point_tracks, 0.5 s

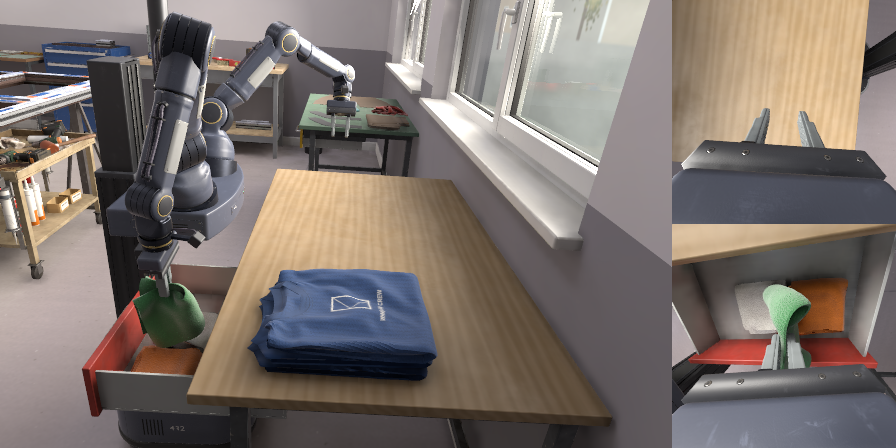R -377 143 1024, -6 84 54, -2 54 -84, 9. L 14 -343 1759, -6 100 -1, -100 -6 -2, 40. Base. Camera 1421, 7 -91 -41
0: (156.6, 243.3, 0.960)
1: (166.8, 283.4, 1.037)
2: (162.4, 292.0, 1.012)
10: (340.7, 101.2, 1.760)
11: (330.9, 132.1, 1.759)
12: (346.7, 133.2, 1.760)
base: (0.000, 0.000, 0.000)

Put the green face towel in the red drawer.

0: (151.7, 260.7, 0.950)
1: (163.2, 297.5, 1.031)
2: (159.3, 306.2, 1.010)
10: (340.7, 101.1, 1.760)
11: (330.9, 132.1, 1.758)
12: (346.7, 133.1, 1.759)
